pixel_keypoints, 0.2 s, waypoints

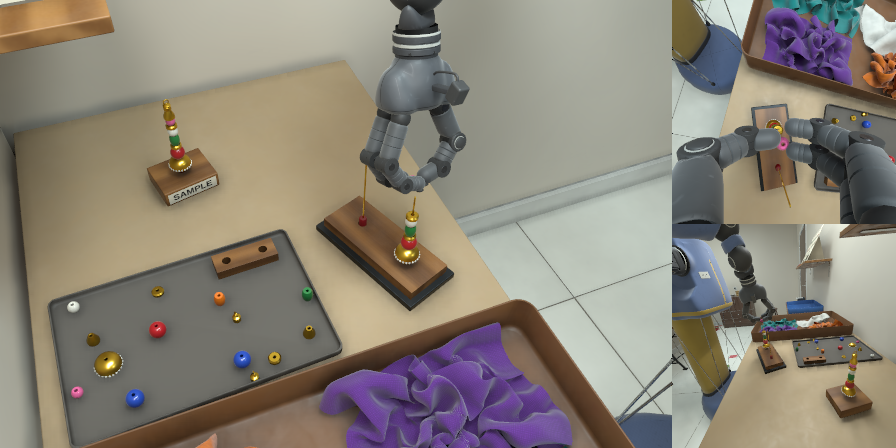R 110 -54 885, 5 90 44, -85 27 -45, 5, tips 0 -15 159, 15 10 159, -15 14 160. Base. Camera 820, 1 -66 -75

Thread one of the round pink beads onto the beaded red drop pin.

R582324498588449497577454499t500502499i500500500m500497499
